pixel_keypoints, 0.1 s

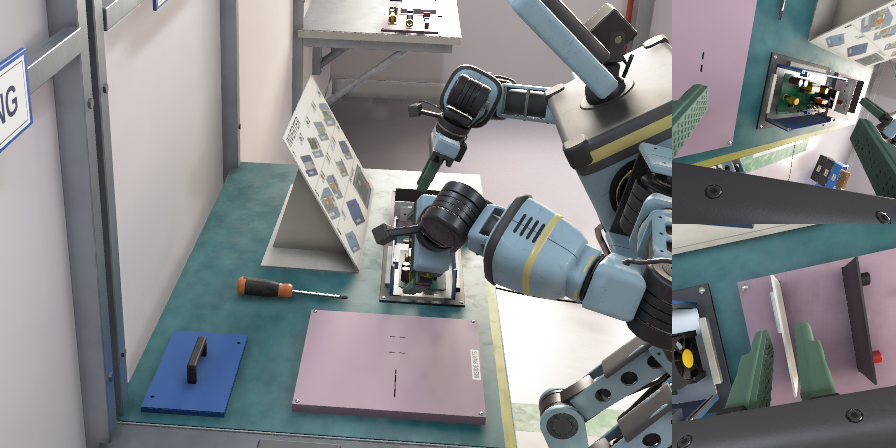R 182 -85 2103, -40 82 41, 6 -42 90, 18. L 121 45 1592, -21 28 94, 8 -95 30, 110. Base. Camera 877, 3 -91 -41

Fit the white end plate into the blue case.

R607382503582460503582450503 L598510500 B500500500
